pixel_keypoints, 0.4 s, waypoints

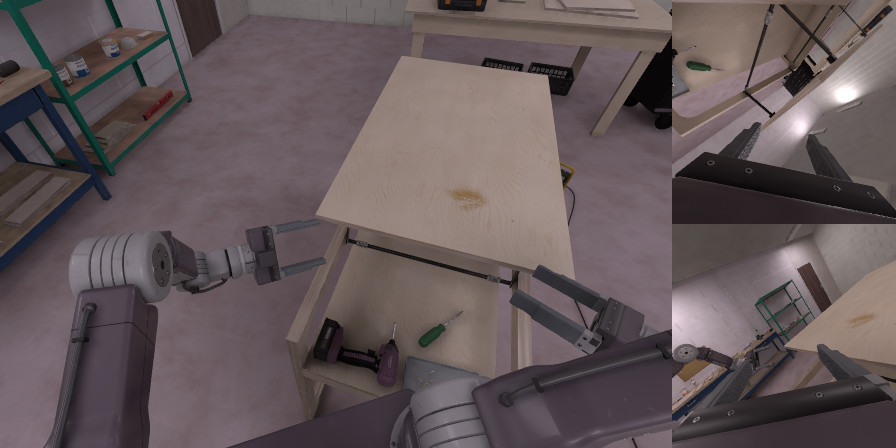R 323 102 577, -70 -47 53, 68 -23 69, 110. L -43 41 773, 91 -20 36, -13 -97 -20, 77. Camera 1583, 0 -68 -74

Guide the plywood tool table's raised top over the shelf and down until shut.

R775660501681613500704571500 L468522605510471582512517628
